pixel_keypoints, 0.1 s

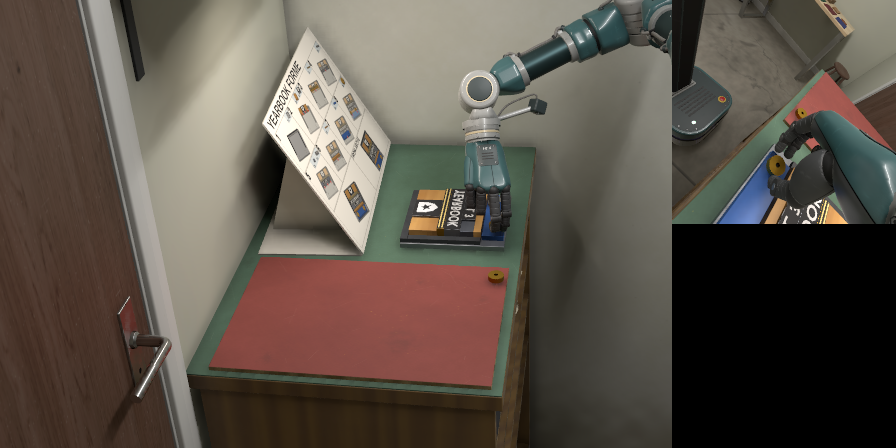R 282 -10 1967, 7 84 53, 3 53 -85, 29, tips 15 25 124, 24 69 125, 7 69 125, -10 40 66, -21 39 60. Base. Camera 1096, -9 -85 -52

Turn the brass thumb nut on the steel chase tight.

R657404501649482501666503501t500500500r500500500l501500500 B500500500
